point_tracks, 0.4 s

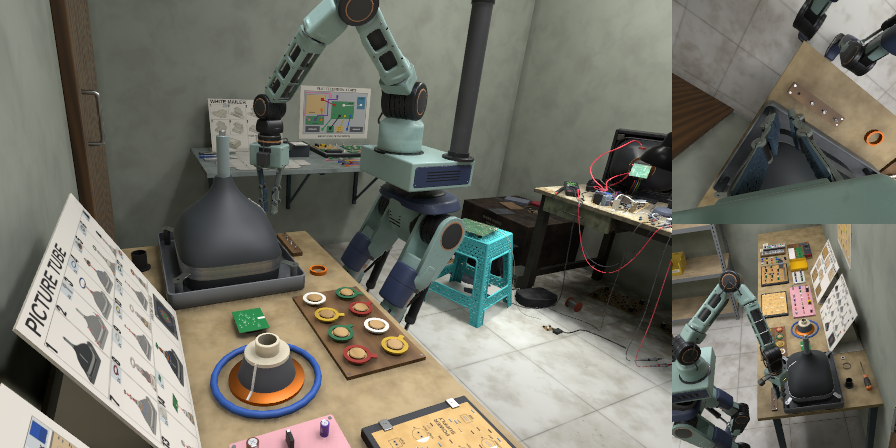R -193 -50 1235, -6 94 34, 96 15 -24, 18. Base. Camera 480, 6 -94 -34
0: (268.5, 164.8, 1.195)
1: (262.2, 204.7, 1.240)
2: (274.2, 206.5, 1.231)
base: (0.000, 0.000, 0.000)

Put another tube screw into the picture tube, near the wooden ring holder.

0: (276.7, 164.9, 1.190)
1: (269.5, 205.5, 1.230)
2: (282.5, 206.2, 1.232)
